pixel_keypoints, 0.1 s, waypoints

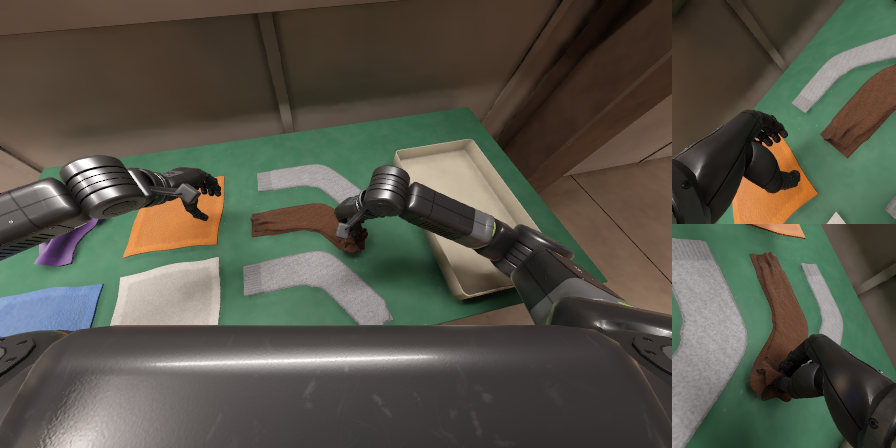R 45 25 598, 18 63 76, -68 -47 56, 0, tips 15 39 125, 20 54 126, 4 53 126, -13 47 122, -27 49 109. L -308 -49 546, 0 48 88, -10 87 -48, 55, tips 15 -12 124, 21 -82 125, 4 -82 125, -13 -82 122, -28 -85 110. Base. Head 0 60. Camera 1406, 0 -48 -88

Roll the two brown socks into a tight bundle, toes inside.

R505462503517513495512508496t505539479i499478490m501489495r500500500l499501500 L343418500368490497380448503t500500500i500500500m500500500r500500500l500500500 B500501500 E501499
